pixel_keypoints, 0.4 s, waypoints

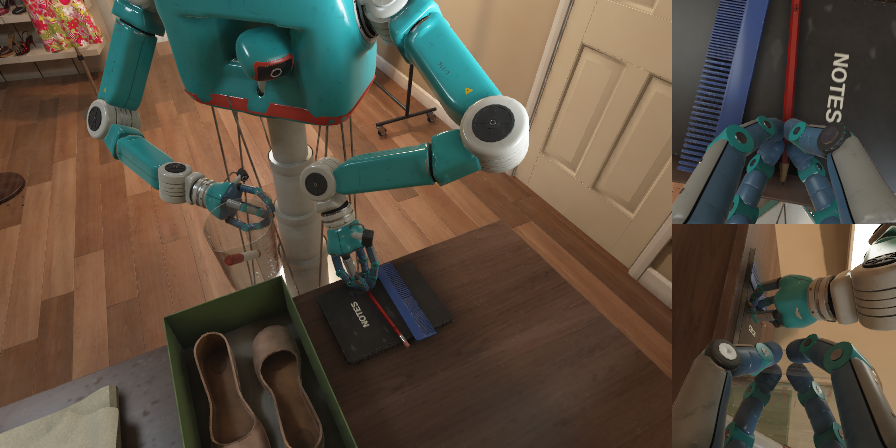R -137 -18 821, 93 32 -20, -20 -4 -98, 10, tips 0 -11 122, 12 0 123, 0 12 123, -12 0 123. L 55 112 784, 36 90 24, -30 35 -89, 3, tips 0 8 124, 8 0 124, 0 -9 124, -12 0 123. Camera 663, -3 -71 -71

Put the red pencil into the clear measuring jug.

R379458500432485494429484505t501521485i468502475m502466471r532502475 L505501496527589500529583493t500493497i491500496m500509496r507500498
